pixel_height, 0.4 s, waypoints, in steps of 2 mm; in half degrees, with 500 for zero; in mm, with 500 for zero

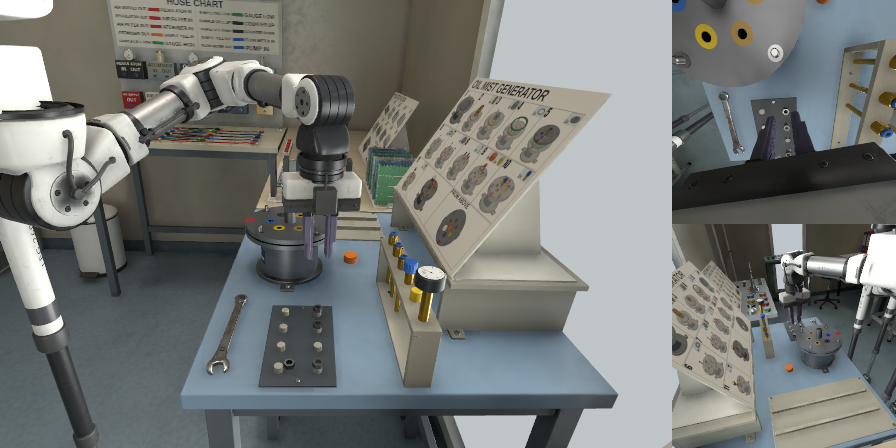R -13 276 528, 0 100 0, 98 0 21, 21. Camera 1237, 2 40 92, 100 -5 0

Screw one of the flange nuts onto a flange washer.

R318275469500408499500
